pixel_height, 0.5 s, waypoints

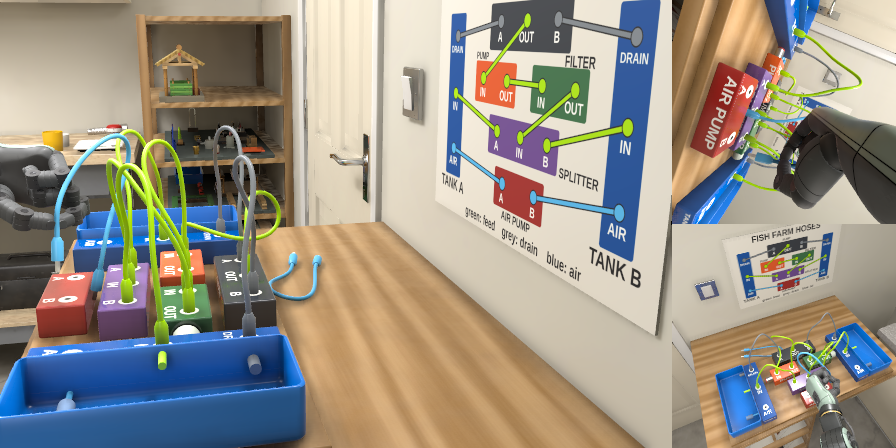R -329 216 834, 65 28 -71, 74 0 68, 0, tips 22 46 130, 25 63 132, 8 54 75, -14 52 67. Base. Camera 371, 0 25 97, 100 0 0

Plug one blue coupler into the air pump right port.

R061239133500500500500t502514492i503487491m500500500r500500500 B500500500
